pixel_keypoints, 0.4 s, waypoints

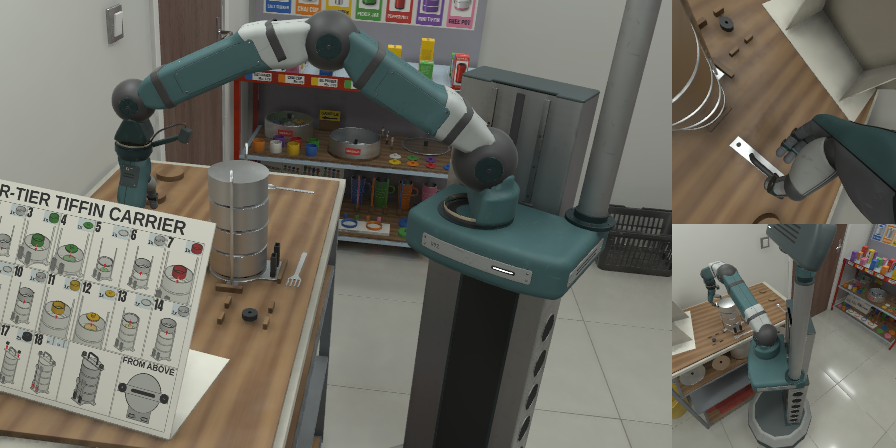R -361 -18 1358, 2 46 89, -26 86 -44, 31, tips 15 23 124, 21 69 125, 4 69 125. Base. Camera 1620, 6 -89 -45

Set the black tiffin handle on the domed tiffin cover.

R292450505312480504305511506t500502500i500499499m500498500
